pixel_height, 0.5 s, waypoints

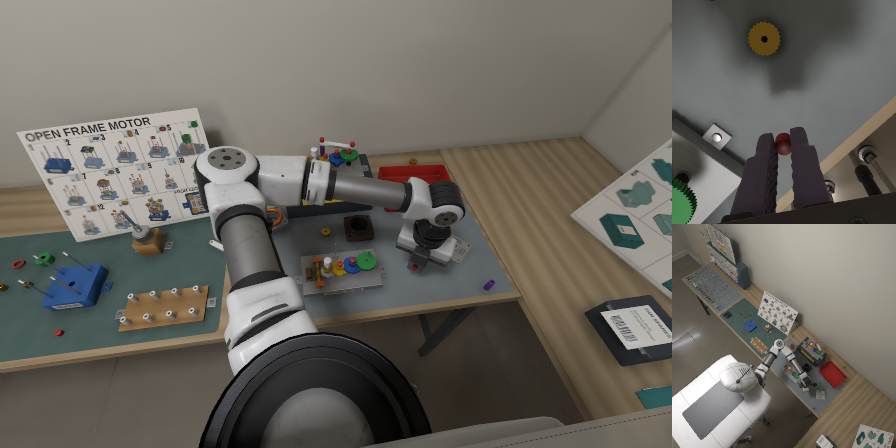R 192 595 336, 1 100 0, 89 -1 -46, 12. Base. Head -9 52. Camera 666, 0 79 61, 100 0 0

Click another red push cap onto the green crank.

R372251107499499500488 B501500500 E500500
